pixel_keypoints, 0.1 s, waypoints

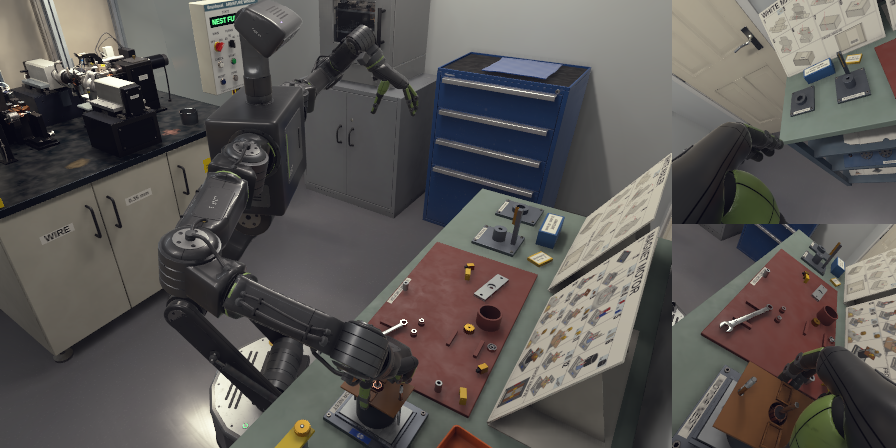R 75 282 830, -4 83 56, 60 -43 68, 69, tips 14 4 125, 23 87 126, 6 88 125, -10 43 56, -22 42 51. L 172 -338 1412, 1 85 53, -99 -7 13, 96, tips 15 12 123, 21 -106 124, 4 -106 125, -13 -107 122, -28 -104 102. Base. Camera 775, -1 -85 -53

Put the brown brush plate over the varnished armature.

R543666509529761509552719497t501516500i499489500m500494500r500500500l501499500 L558269500537329500575331500t500500500 B500500500
